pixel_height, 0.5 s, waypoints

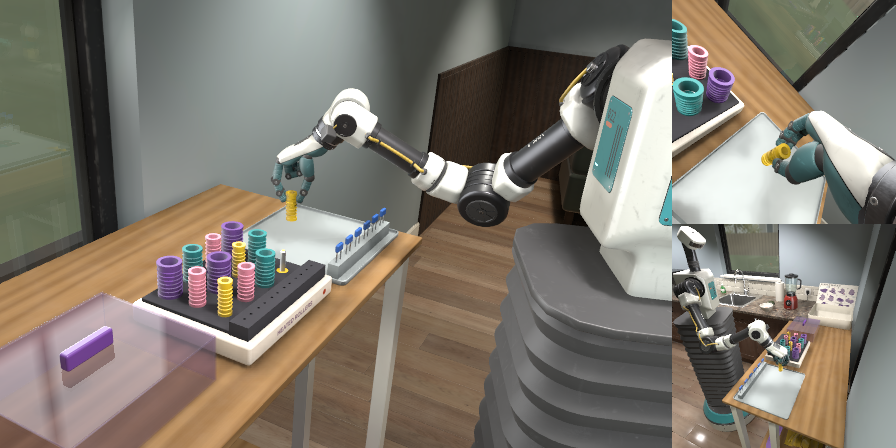R -56 474 1217, 0 100 0, -97 0 22, 16, tips 15 32 124, 24 64 125, 6 62 126, -10 41 57, -22 41 51. Base. Camera 601, 3 40 92, 100 -7 0

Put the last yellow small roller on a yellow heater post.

R287205150500474500485t501512497i499495498m500494498r500502499l500501499 B500500500
